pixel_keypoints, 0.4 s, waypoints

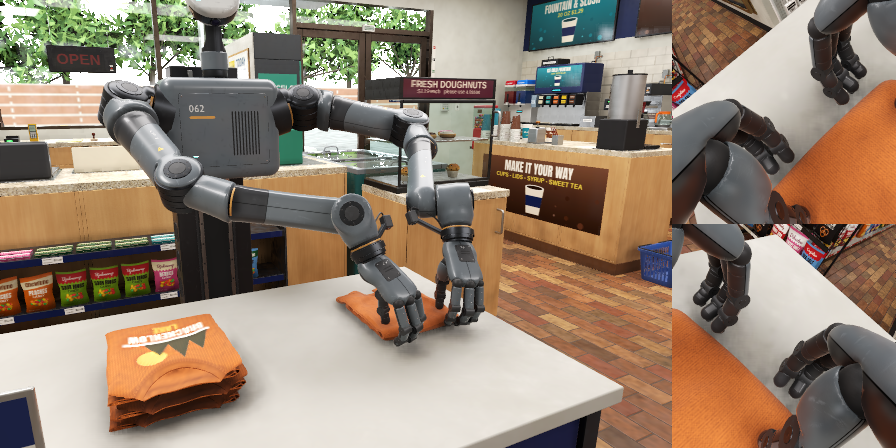R 113 186 866, 2 90 43, 66 31 -68, 42, tips 17 18 124, 26 76 125, 6 76 124, -15 76 121. L 217 170 923, -16 93 34, -22 -37 90, 42, tips 17 -18 124, 26 -76 125, 6 -76 124, -15 -76 121. Base. Camera 1221, 0 -97 -24

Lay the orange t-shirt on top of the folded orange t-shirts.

R563574504549647501572668506t500500500i500499500m500500500r500500500 L623553504601622506617650500t500501500i500500500m500500500r500500500
